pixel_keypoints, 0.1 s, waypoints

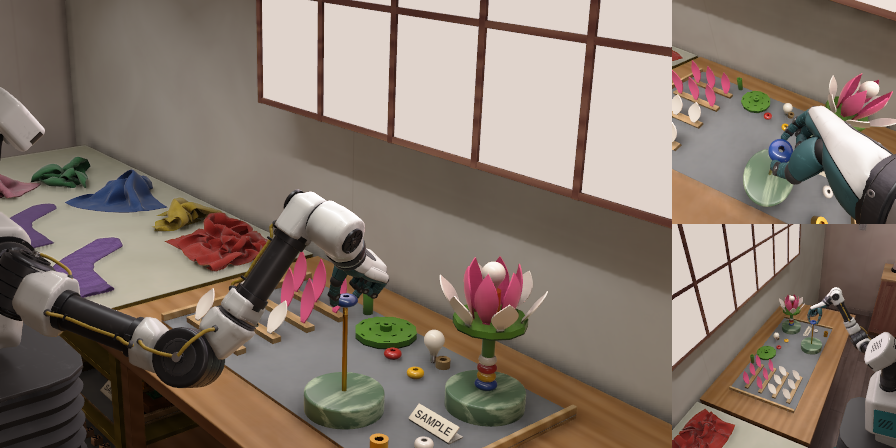R 19 127 1702, -27 76 59, 77 -20 61, 22, tips 14 21 124, 15 71 125, 6 45 63, -10 42 56, -22 42 51. Base. Camera 915, 1 -94 -33

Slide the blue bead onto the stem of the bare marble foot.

R529536501504614504516608499t501512498i501489498m500499501r500500500l501499501 B500500500
